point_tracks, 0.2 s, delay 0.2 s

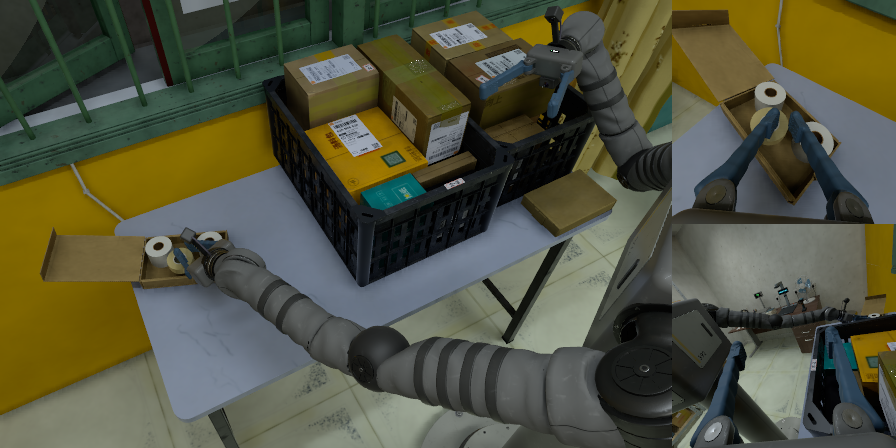R 342 -235 984, -66 62 -42, -72 -37 58, 124. L -340 60 1183, -64 -14 76, 65 -63 43, 15. Camera 1020, 0 -63 -78
0: (547.8, 66.4, 1.034)
1: (553.4, 107.5, 0.942)
2: (482.6, 89.4, 1.026)
10: (209.1, 259.8, 1.092)
11: (191.0, 244.6, 1.191)
12: (179.0, 254.6, 1.176)

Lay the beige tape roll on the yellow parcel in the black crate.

10: (206.5, 251.6, 1.067)
11: (185.6, 238.6, 1.162)
12: (178.5, 244.5, 1.154)
